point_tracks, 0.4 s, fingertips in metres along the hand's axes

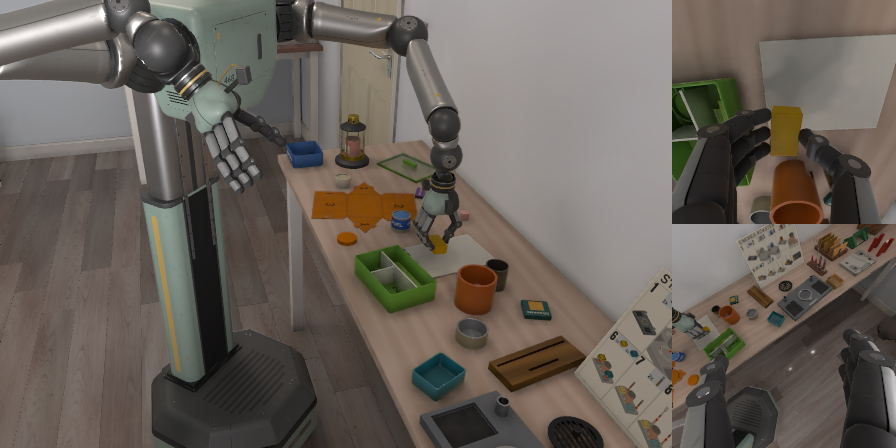R -122 -110 992, 65 72 25, -27 53 -80, 126, tips 0 -75 145, 23 74 147, 0 74 147, -23 74 147. L 260 38 1546, -1 86 51, 97 -12 23, 31, tips 0 26 145, 23 -23 146, 0 -23 146, -23 -22 147. Base. Camera 903, 1 -86 -51
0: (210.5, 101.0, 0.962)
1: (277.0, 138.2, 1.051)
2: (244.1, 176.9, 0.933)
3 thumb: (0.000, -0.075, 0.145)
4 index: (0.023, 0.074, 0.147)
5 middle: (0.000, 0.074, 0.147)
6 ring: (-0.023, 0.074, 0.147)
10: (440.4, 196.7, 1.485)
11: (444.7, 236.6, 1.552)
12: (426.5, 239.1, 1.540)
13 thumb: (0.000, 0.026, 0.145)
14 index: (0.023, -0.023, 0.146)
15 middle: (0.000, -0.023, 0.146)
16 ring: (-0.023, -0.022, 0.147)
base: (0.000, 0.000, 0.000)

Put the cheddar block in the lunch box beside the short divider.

0: (210.2, 100.8, 0.962)
1: (276.8, 138.1, 1.051)
2: (243.7, 176.8, 0.933)
10: (438.1, 178.3, 1.442)
11: (438.9, 219.7, 1.510)
12: (427.1, 222.8, 1.496)
13 thumb: (0.000, 0.022, 0.144)
14 index: (0.023, -0.021, 0.146)
15 middle: (0.000, -0.022, 0.146)
16 ring: (-0.023, -0.020, 0.146)
